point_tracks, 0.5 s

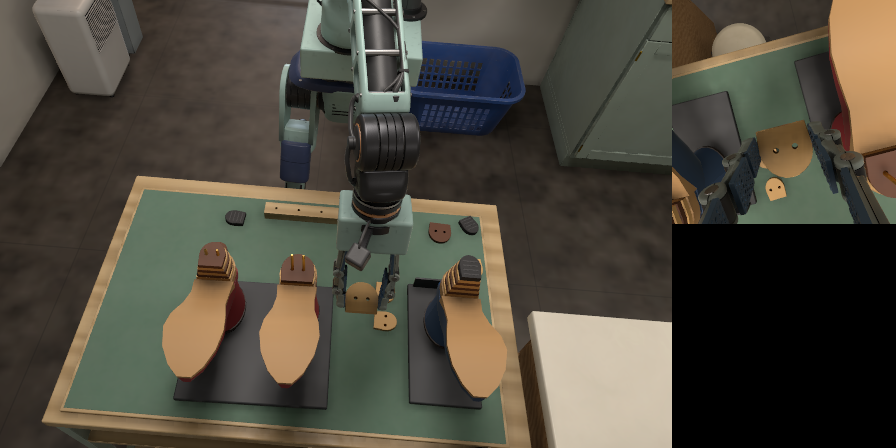R 41 108 782, -6 72 69, -100 -7 -1, 51. Base. Camera 932, 5 -58 -82
0: (370.0, 238.5, 0.699)
1: (384.7, 295.0, 0.782)
2: (338.7, 291.7, 0.781)
base: (0.000, 0.000, 0.000)

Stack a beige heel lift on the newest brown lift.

0: (301.6, 197.4, 0.681)
1: (320.5, 258.8, 0.764)
2: (280.8, 256.4, 0.763)
